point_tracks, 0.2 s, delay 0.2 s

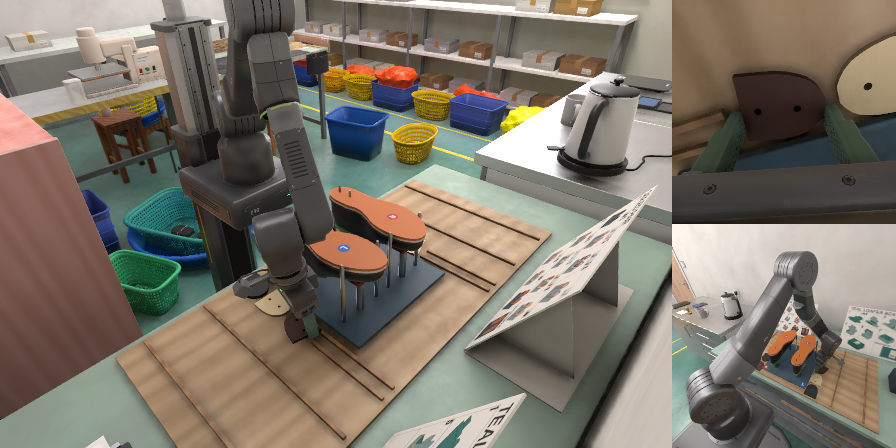R -65 190 840, 16 77 62, -51 -47 72, 67. Base. Camera 650, -3 -83 -56
0: (289.2, 276.5, 0.766)
1: (312.8, 332.7, 0.809)
2: (293.1, 304.8, 0.872)
base: (0.000, 0.000, 0.000)

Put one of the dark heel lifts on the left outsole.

0: (285.9, 249.2, 0.732)
1: (310.4, 308.8, 0.776)
2: (290.6, 282.5, 0.837)
